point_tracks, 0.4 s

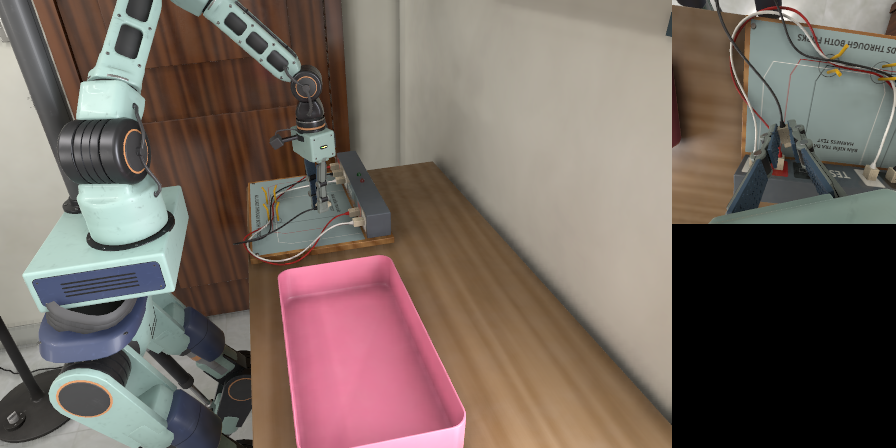R -40 -52 1158, 8 87 49, -53 -38 76, 17. Base. Camera 621, -7 -86 -50
0: (313.2, 153.9, 1.099)
1: (322.2, 203.8, 1.145)
2: (314.4, 198.4, 1.172)
base: (0.000, 0.000, 0.000)

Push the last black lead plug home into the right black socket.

0: (331.6, 150.7, 1.156)
1: (336.1, 198.4, 1.203)
2: (334.0, 193.4, 1.228)
